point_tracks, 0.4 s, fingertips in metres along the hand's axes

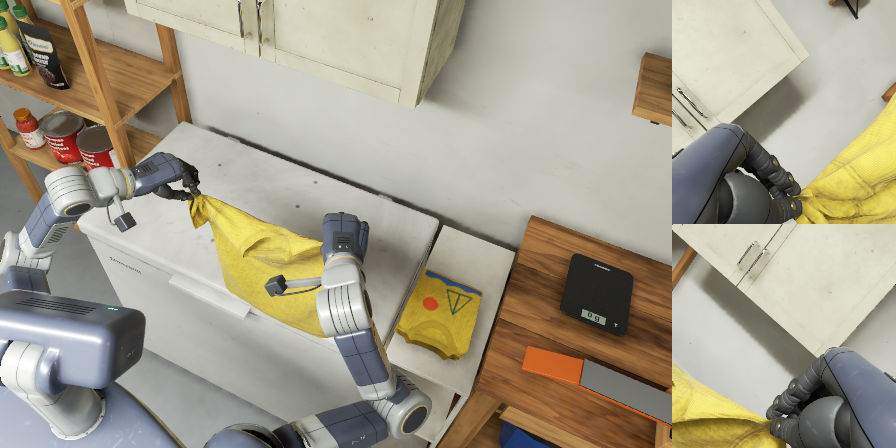R -5 28 952, -3 11 99, 4 -99 11, 0, tips 13 42 124, 22 51 126, 2 49 125, -13 47 121, -27 49 109. L -294 -66 1070, 34 30 89, -68 73 1, 0, tips 15 -37 126, 21 -52 126, 5 -52 125, -13 -47 122, -28 -49 109. Base. Camera 1211, 5 -63 -77
0: (334.5, 232.4, 0.833)
1: (332.2, 243.7, 0.951)
2: (332.7, 232.8, 0.953)
3 thumb: (0.013, 0.042, 0.124)
4 index: (0.022, 0.051, 0.126)
5 middle: (0.002, 0.049, 0.125)
6 ring: (-0.013, 0.047, 0.121)
7 little: (-0.027, 0.049, 0.109)
10: (152.6, 167.3, 0.963)
11: (187.7, 194.3, 1.070)
12: (194.3, 187.1, 1.070)
13 thumb: (0.015, -0.037, 0.126)
14 index: (0.021, -0.052, 0.126)
15 middle: (0.005, -0.052, 0.125)
16 ring: (-0.013, -0.047, 0.122)
17 little: (-0.028, -0.049, 0.109)
base: (0.000, 0.000, 0.000)

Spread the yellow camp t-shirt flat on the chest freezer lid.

0: (335.9, 254.7, 0.873)
1: (333.0, 267.0, 0.989)
2: (333.3, 256.4, 0.993)
3 thumb: (0.019, 0.074, 0.108)
4 index: (0.019, 0.030, 0.116)
5 middle: (0.005, 0.039, 0.120)
6 ring: (-0.013, 0.048, 0.122)
10: (161.1, 191.1, 1.001)
11: (192.3, 217.5, 1.107)
12: (199.1, 210.9, 1.107)
13 thumb: (0.019, -0.073, 0.109)
14 index: (0.019, -0.031, 0.117)
15 middle: (0.005, -0.044, 0.121)
16 ring: (-0.013, -0.048, 0.122)
17 little: (-0.027, -0.049, 0.109)
